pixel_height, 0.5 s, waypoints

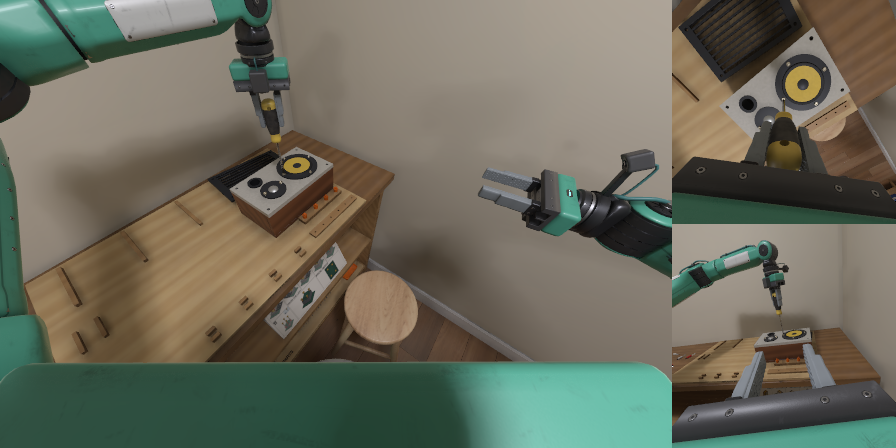R 281 270 318, -87 0 50, 50 0 87, 48. L -154 259 534, 1 100 0, 100 -1 9, 32. Base. Head 0 50. Camera 538, 0 77 63, 100 0 0

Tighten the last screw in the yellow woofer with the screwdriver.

R489182268499500500500 L272121276500374501468 B500500500
